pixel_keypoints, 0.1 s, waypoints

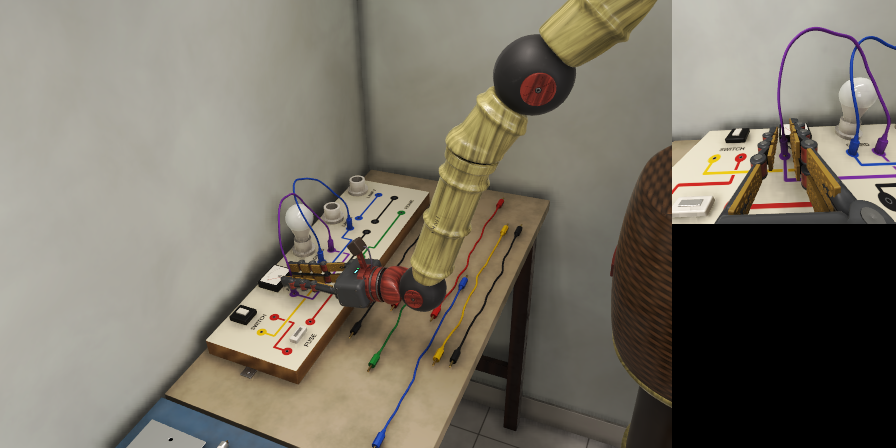R -82 104 1303, -84 -2 54, 47 -53 71, 19. Base. Camera 878, -9 -83 -55

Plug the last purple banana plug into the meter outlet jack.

R509584500455583503462571497 B500500500
